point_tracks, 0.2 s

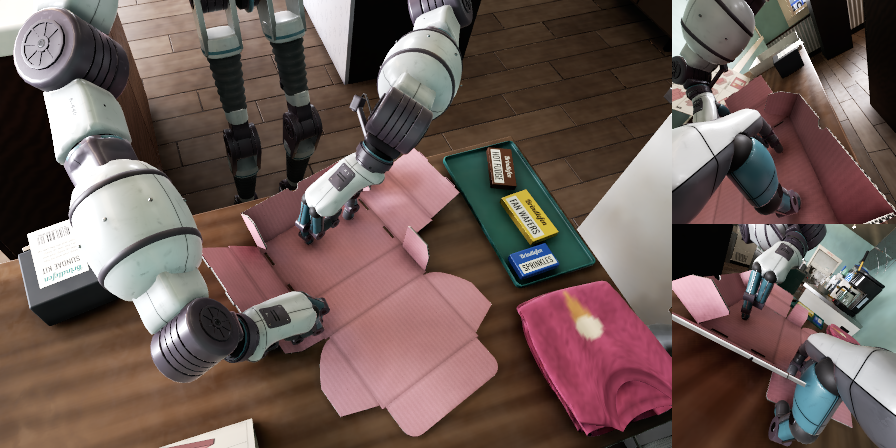R -75 190 868, 5 51 86, 87 -44 22, 26, tips 24 26 134, 25 90 135, 8 55 93. L -14 1 969, -4 55 83, 79 -49 36, 47, tips 21 -12 153, 21 -104 154, 9 -54 93. Base. Camera 835, 4 -55 -84
0: (280.9, 310.1, 0.765)
1: (278.6, 342.7, 0.863)
2: (302.7, 329.4, 0.873)
3: (0.024, 0.026, 0.134)
4: (0.025, 0.090, 0.135)
5: (0.008, 0.055, 0.093)
10: (329.6, 184.3, 0.869)
11: (341.6, 214.8, 0.982)
12: (313.2, 232.3, 0.957)
13: (0.021, -0.012, 0.153)
14: (0.021, -0.104, 0.154)
15: (0.009, -0.054, 0.093)
base: (0.000, 0.000, 0.000)

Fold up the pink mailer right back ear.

0: (283.0, 311.2, 0.768)
1: (280.8, 343.2, 0.867)
2: (304.8, 329.9, 0.876)
3: (0.025, 0.026, 0.134)
5: (0.008, 0.054, 0.094)
10: (329.2, 190.9, 0.886)
11: (341.3, 219.5, 0.998)
12: (313.6, 236.7, 0.975)
13: (0.022, -0.012, 0.154)
14: (0.022, -0.104, 0.155)
base: (0.000, 0.000, -0.001)
